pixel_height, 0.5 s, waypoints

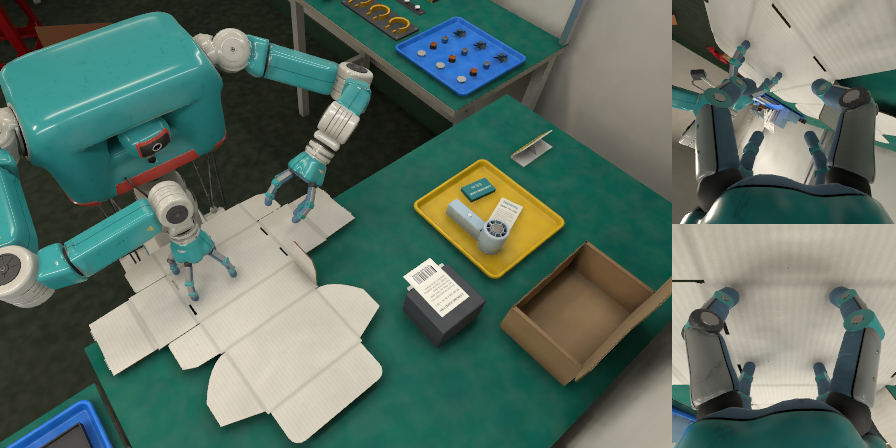R -292 927 540, 9 99 -11, 99 -10 -10, 118, tips 0 -65 123, 66 0 123, 0 66 124, -65 0 124. L -112 824 643, -55 61 -57, 56 78 29, 79, tips 0 46 123, 46 0 124, 0 -46 123, -46 0 123. Base. Camera 941, 0 81 59, 100 0 0

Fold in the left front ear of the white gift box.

R204273007514500509499t500501501i501500501m500500500r498500500 L275186051510501515501t500500500i500500500m500500500r500500500 B500500500
